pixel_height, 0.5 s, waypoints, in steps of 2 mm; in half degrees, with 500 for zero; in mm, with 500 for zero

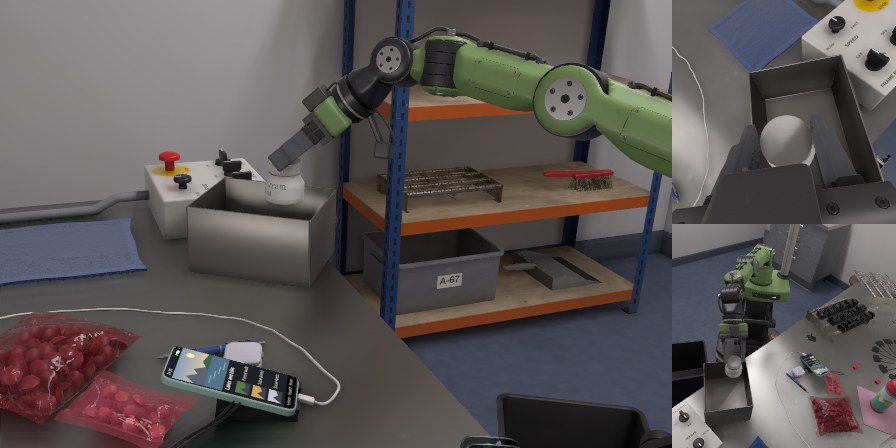R -67 329 1162, -72 67 18, 25 0 97, 50. Camera 1271, 1 35 94, 100 -3 0

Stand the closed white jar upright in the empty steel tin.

R280190441500500500496
